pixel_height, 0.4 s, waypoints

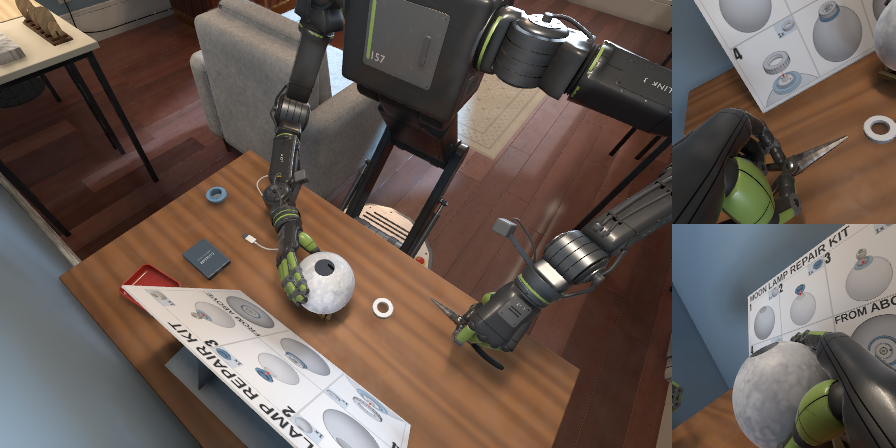R 7 612 330, 77 25 -58, -46 -41 -79, 96, tips -3 -6 121, 24 123 115, 4 123 122, -14 119 117, -29 109 99. L 259 616 232, -20 97 16, 65 0 76, 5, tips 18 -32 106, 18 -60 108, 6 -45 63, -10 -43 56, -22 -42 51. Base. Camera 699, 4 80 60, 100 -5 0

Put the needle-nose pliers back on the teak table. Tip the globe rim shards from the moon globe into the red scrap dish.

R324274085500500500500t498518503i498496502m500493503r501494503l500500500 L451339013499500500495t501484492i504518488m500500500r500500500l501501500 B500500500
